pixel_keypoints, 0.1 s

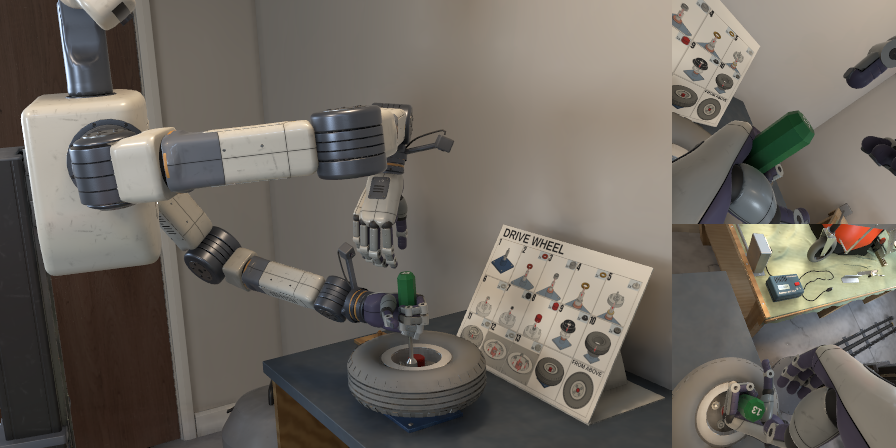R 104 48 1443, 21 84 51, -42 55 -72, 39, tips 15 20 124, 21 74 125, 4 74 125, -13 74 121, -28 76 110. L 138 166 1424, 18 23 -96, -98 8 -17, 14, tips 15 -7 125, 21 -36 70, 6 -36 69, -10 -34 58, -22 -38 55. Base. Camera 1562, -6 -97 -24

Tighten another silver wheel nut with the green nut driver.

R557475512575547510564574513t500500500i500500500m500500500r500500500l500500500 L563609499570647499592644500t500500500i500499497m500498494r500497499l500500500 B500500500
